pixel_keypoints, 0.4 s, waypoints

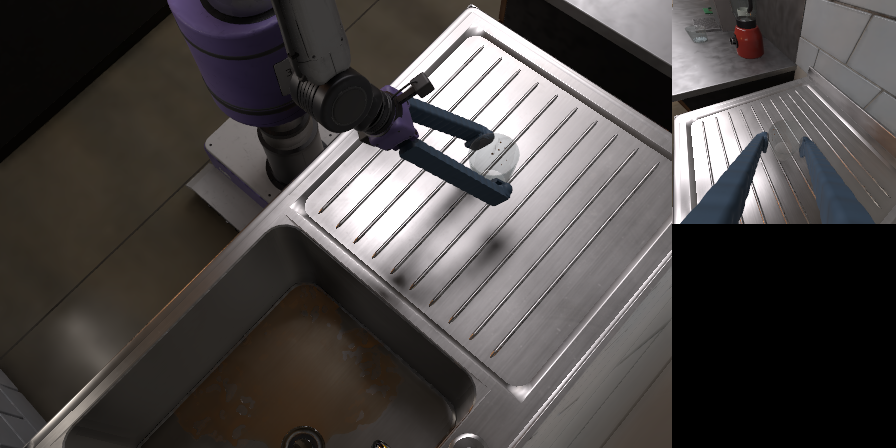R 261 -103 1289, 65 18 74, 20 90 -40, 81. Camera 1542, -10 -38 -92

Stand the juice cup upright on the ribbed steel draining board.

R611387506641379504656449506
